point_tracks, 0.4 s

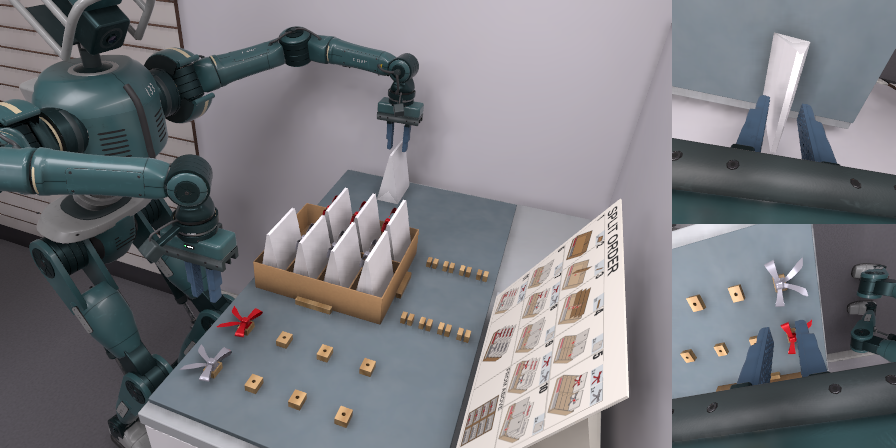R -215 111 894, -2 83 55, -92 -23 31, 24. L 165 -210 1441, -1 83 55, -92 -22 32, 30. Base. Camera 778, 1 -83 -55
0: (196.4, 230.1, 0.828)
1: (216.8, 293.3, 0.887)
2: (194.2, 286.2, 0.901)
10: (400.0, 101.5, 1.374)
11: (387.6, 142.8, 1.449)
12: (405.6, 146.1, 1.433)
base: (0.000, 0.000, 0.000)

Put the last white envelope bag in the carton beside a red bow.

0: (196.4, 230.2, 0.828)
1: (216.7, 293.4, 0.887)
2: (194.1, 286.3, 0.901)
10: (399.6, 104.9, 1.380)
11: (387.2, 145.9, 1.454)
12: (405.2, 149.2, 1.438)
